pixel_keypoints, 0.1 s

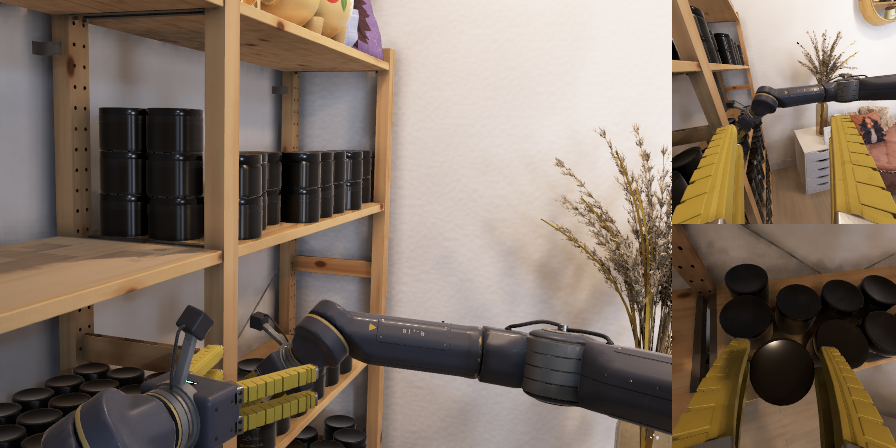R -154 312 1196, -60 60 53, 62 -8 78, 82. L -84 172 801, 49 -10 87, 87 8 -48, 104. Camera 1559, 2 -99 -12

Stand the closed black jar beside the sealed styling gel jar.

R441724505385784511421762500 L360770500471734501388706498
